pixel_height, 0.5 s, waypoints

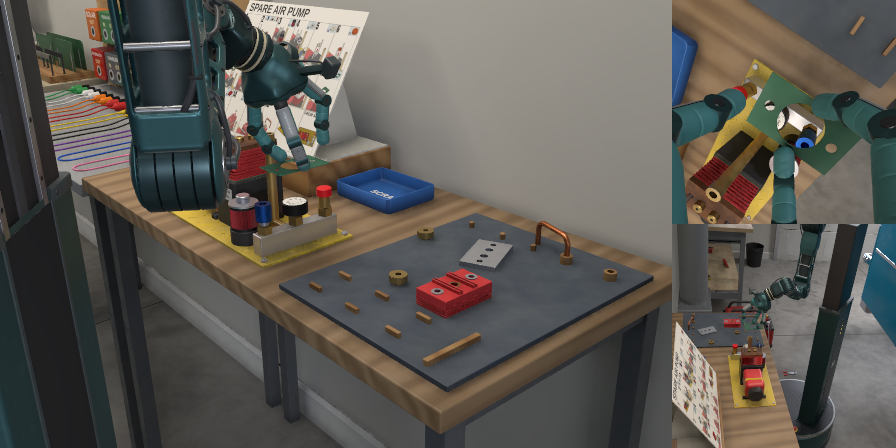R -62 299 1023, 26 94 20, -75 33 -57, 55, tips 0 -42 153, 29 16 154, -29 16 154. Base. Camera 468, -1 38 93, 100 3 0

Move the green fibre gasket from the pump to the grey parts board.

R326228073500501499485t500500500i496498499m503498499 B500500500
